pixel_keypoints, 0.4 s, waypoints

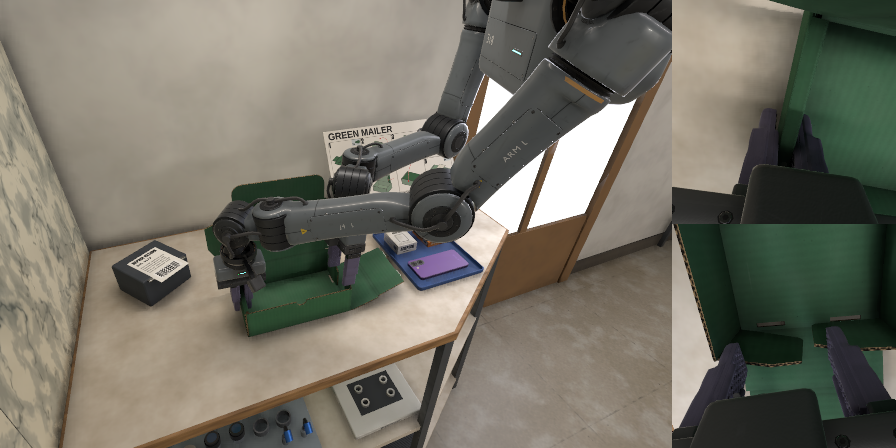R 12 105 875, -10 88 46, -42 -45 78, 66. L -203 167 833, -10 80 59, 93 -15 35, 14. Base. Camera 1449, 3 -83 -56

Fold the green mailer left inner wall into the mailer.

R511502506515587505497553510 L403552504412611503400615505 B500500500
